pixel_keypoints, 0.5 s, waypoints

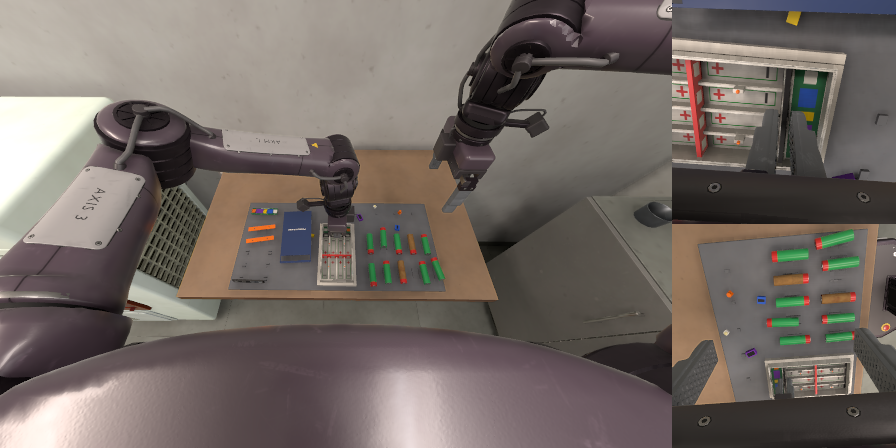R 223 -84 471, 0 53 85, 0 85 -53, 110. L 3 23 677, 0 53 85, 1 -85 53, 9. Base. Head 0 58. Camera 625, 0 -53 -85

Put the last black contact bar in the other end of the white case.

R633366500597407500612477500 L491474449492502462492518454 B500500500
